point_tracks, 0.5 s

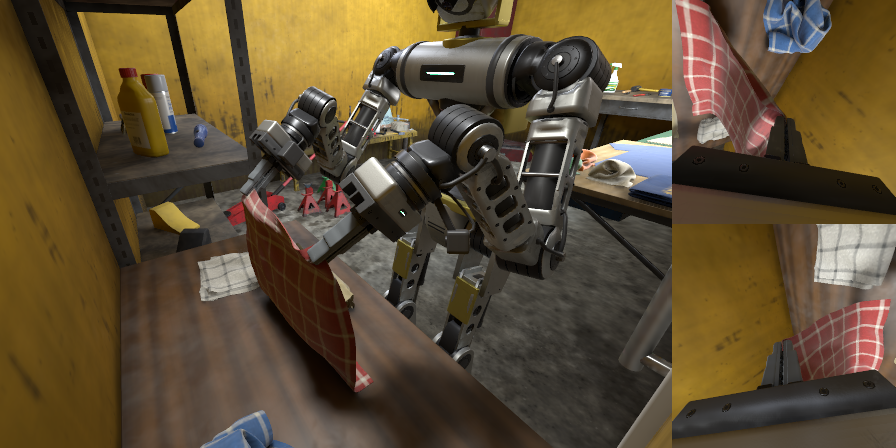R -158 -61 583, -58 79 -17, 53 53 66, 2. L -17 37 388, -76 62 19, -46 -31 -83, 2. Base. Camera 1269, -2 -89 -46
0: (288.8, 140.6, 0.603)
1: (244.5, 186.2, 0.576)
2: (253.0, 193.4, 0.590)
10: (399.2, 189.9, 0.366)
11: (316.0, 250.8, 0.379)
12: (325.1, 255.1, 0.398)
base: (0.000, 0.000, 0.000)

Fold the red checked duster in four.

0: (270.5, 161.5, 0.600)
1: (230.1, 212.3, 0.580)
2: (238.8, 217.5, 0.593)
10: (369.4, 223.5, 0.366)
11: (293.8, 289.0, 0.384)
12: (304.1, 291.4, 0.400)
